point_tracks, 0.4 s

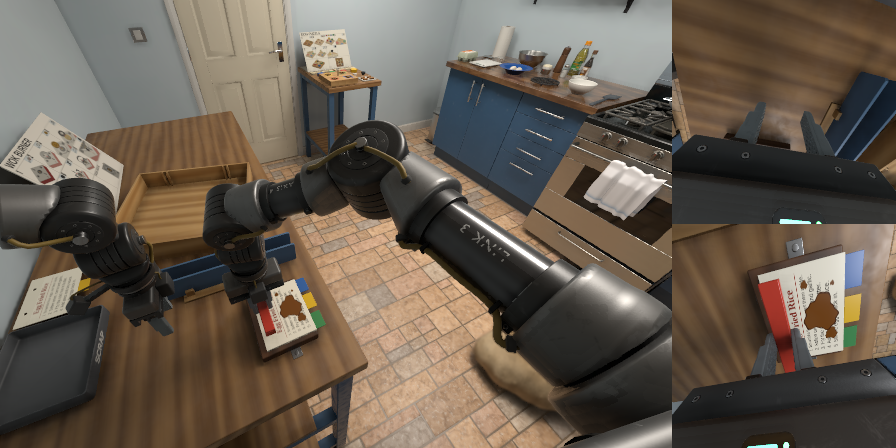R -170 187 644, 0 74 68, 90 -29 32, 21. L -354 195 583, 0 74 68, -43 -61 66, 50. Base. Camera 657, 0 -74 -67
0: (250.6, 271.9, 0.562)
1: (252.2, 307.6, 0.637)
2: (269.8, 300.8, 0.650)
10: (137.3, 282.2, 0.502)
11: (164.3, 303.1, 0.607)
12: (165.3, 331.0, 0.560)
base: (0.000, 0.000, 0.000)

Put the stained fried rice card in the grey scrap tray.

0: (290.1, 254.8, 0.556)
1: (291.6, 291.2, 0.634)
2: (300.0, 288.0, 0.640)
10: (165.1, 276.0, 0.514)
11: (186.9, 297.5, 0.618)
12: (189.7, 324.4, 0.572)
